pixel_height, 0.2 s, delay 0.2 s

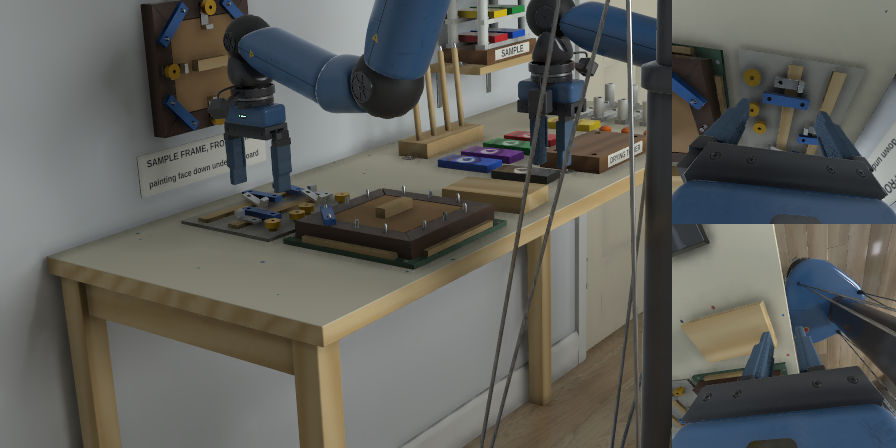R 316 415 1723, 0 100 0, 77 0 -64, 32. L -147 426 1733, 0 100 0, -73 0 69, 92. Base. Camera 500, -2 28 96, 100 6 0

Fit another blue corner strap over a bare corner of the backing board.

R551157085 L259183066500500500500 B500500500
